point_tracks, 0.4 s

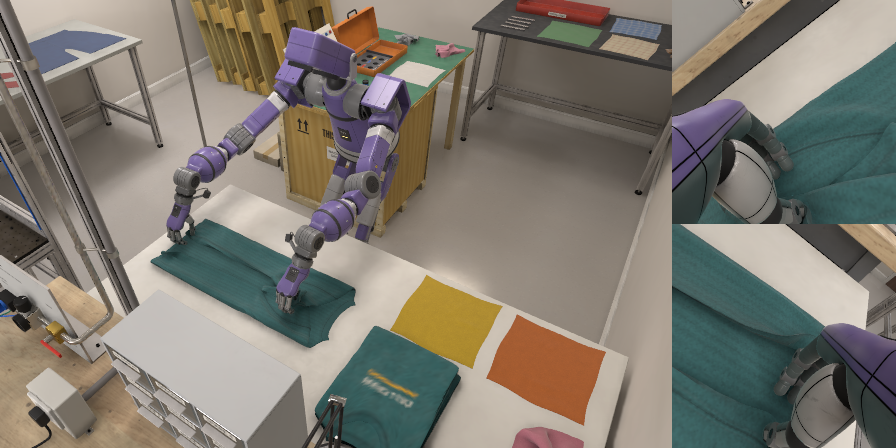R -530 47 1821, 11 64 76, -54 68 -49, 28, tips 15 25 124, 21 68 126, 4 68 125, -12 69 122. L -144 242 1582, 2 74 67, 56 -57 61, 30, tips 15 -25 124, 21 -69 125, 4 -69 125, -13 -70 121. Base. Camera 2067, -2 -75 -67
0: (175.3, 214.1, 1.730)
1: (191.6, 231.4, 1.833)
2: (182.3, 240.7, 1.809)
3: (0.015, 0.025, 0.124)
4: (0.021, 0.068, 0.126)
5: (0.004, 0.068, 0.125)
6: (-0.012, 0.069, 0.122)
10: (285.2, 274.8, 1.502)
11: (293.6, 295.5, 1.597)
12: (283.8, 306.0, 1.567)
13: (0.015, -0.025, 0.124)
14: (0.021, -0.069, 0.125)
15: (0.004, -0.069, 0.125)
16: (-0.013, -0.070, 0.121)
base: (0.000, 0.000, 0.000)

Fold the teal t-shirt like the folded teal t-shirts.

0: (172.2, 214.9, 1.719)
1: (185.7, 236.4, 1.815)
2: (172.6, 246.1, 1.776)
3: (0.015, 0.018, 0.124)
4: (0.021, 0.075, 0.126)
5: (0.004, 0.075, 0.125)
6: (-0.012, 0.075, 0.122)
10: (282.4, 277.5, 1.493)
11: (287.0, 303.2, 1.579)
12: (274.5, 313.6, 1.534)
13: (0.015, -0.019, 0.124)
14: (0.021, -0.075, 0.125)
15: (0.004, -0.075, 0.125)
16: (-0.013, -0.075, 0.122)
